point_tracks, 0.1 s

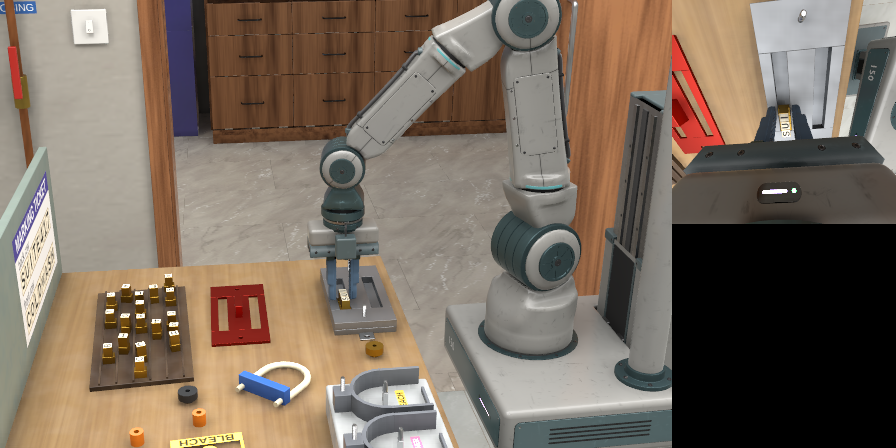R 11 112 1543, 0 92 39, 99 -5 12, 21. Base. Camera 737, 0 -92 -39
0: (341.7, 223.9, 1.496)
1: (329.1, 291.3, 1.541)
2: (353.7, 289.9, 1.546)
base: (0.000, 0.000, 0.000)

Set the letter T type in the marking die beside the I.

0: (341.7, 219.9, 1.494)
1: (327.3, 287.7, 1.538)
2: (355.5, 286.1, 1.543)
